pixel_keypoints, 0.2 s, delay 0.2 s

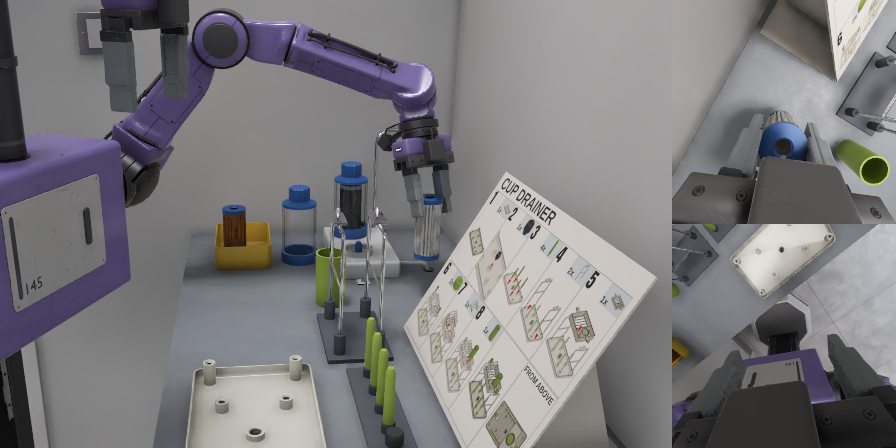R -210 -147 808, -2 95 32, -33 30 -90, 94. L 166 -28 1241, 15 99 1, -88 14 -45, 45. Base. Camera 1296, 2 -95 -32

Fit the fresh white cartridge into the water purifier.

R308143500342296500286316500 L535364559533463560559455561 B500500500
